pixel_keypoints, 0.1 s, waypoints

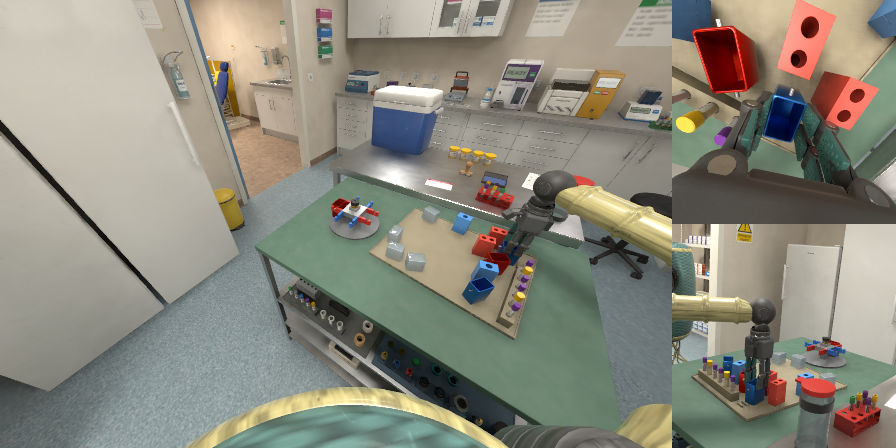R 608 73 768, 2 77 64, 46 -57 68, 39. Base. Head -12 40. Camera 640, -1 -77 -64

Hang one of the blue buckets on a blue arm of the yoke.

R696485490677535496676520487 B500500500 E505500
